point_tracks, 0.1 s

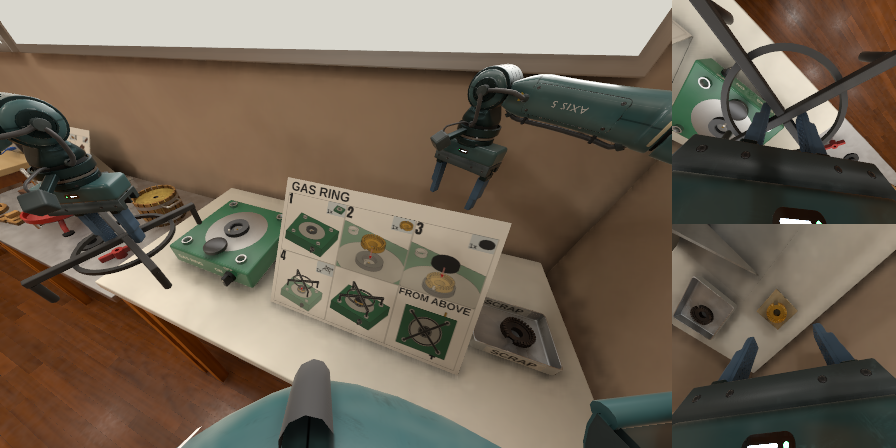R 261 -67 505, 0 76 65, -58 -53 62, 78. L -404 24 427, 1 76 65, -99 10 -11, 36. Base. Head -5 40. Camera 499, 0 -77 -64
0: (472.1, 140.1, 0.427)
1: (471.6, 203.7, 0.475)
2: (432.6, 184.2, 0.536)
10: (75.8, 179.9, 0.350)
11: (107.1, 237.2, 0.424)
12: (139.4, 234.1, 0.430)
base: (0.000, 0.000, 0.000)
head: (-0.087, 0.697)

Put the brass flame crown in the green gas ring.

0: (467.7, 168.0, 0.461)
1: (467.4, 224.8, 0.509)
2: (431.2, 204.1, 0.569)
10: (74.4, 178.4, 0.347)
11: (116.4, 235.2, 0.424)
12: (128.5, 234.1, 0.426)
head: (-0.086, 0.694)
